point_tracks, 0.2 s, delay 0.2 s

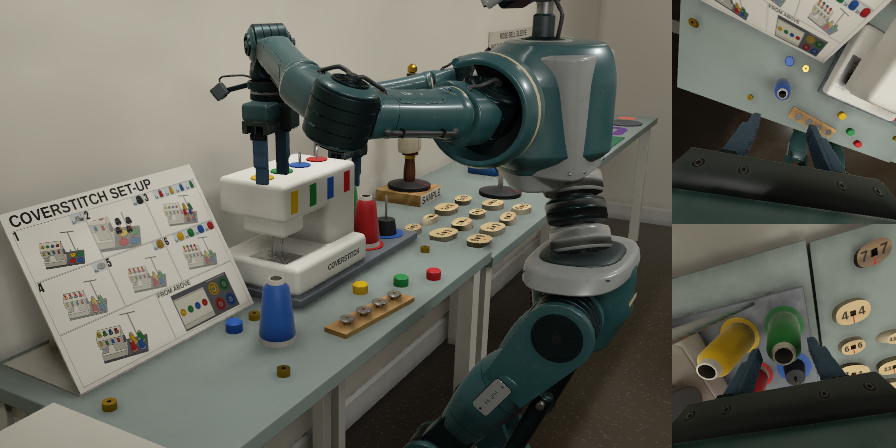R 29 -98 1900, -1 95 30, 53 -25 81, 63. L -105 -86 1281, 1 95 30, 38 -28 88, 64. Base. Camera 599, 0 -96 -30
0: (347.3, 135.0, 1.864)
1: (337.9, 186.9, 1.866)
2: (355.4, 179.7, 1.934)
10: (269.0, 98.7, 1.244)
11: (282.9, 165.7, 1.317)
12: (260.1, 177.0, 1.244)
base: (0.000, 0.000, 0.000)

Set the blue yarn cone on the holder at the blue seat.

0: (364.1, 123.2, 1.798)
1: (353.6, 177.2, 1.798)
2: (372.6, 169.5, 1.871)
10: (269.1, 98.5, 1.244)
11: (282.9, 165.5, 1.317)
12: (260.1, 176.8, 1.243)
